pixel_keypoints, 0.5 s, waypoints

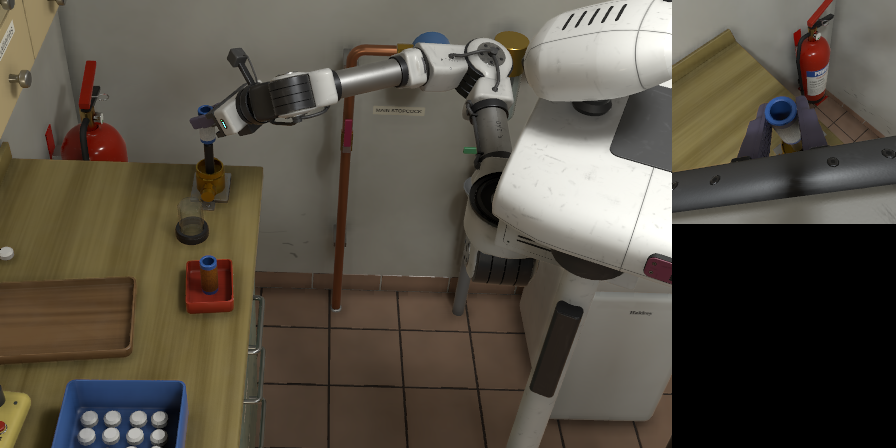R -236 -190 1630, -73 8 67, 52 -57 64, 26. Base. Camera 1142, 4 -73 -68

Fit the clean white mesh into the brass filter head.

R413347514362371515375354511 B500500500
